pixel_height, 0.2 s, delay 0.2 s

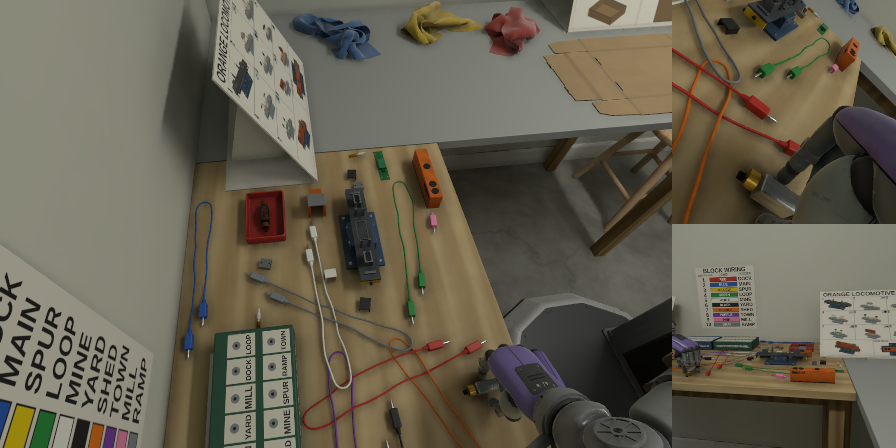R 229 607 118, 0 100 0, -19 0 98, 12, tips 15 26 122, 15 69 123, 6 36 86, -9 32 79, -18 32 70. Base. Camera 625, 0 83 56, 100 0 0

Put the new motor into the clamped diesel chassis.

R488386019500500500491t500508500i500497500m500500500r500500499l500500501
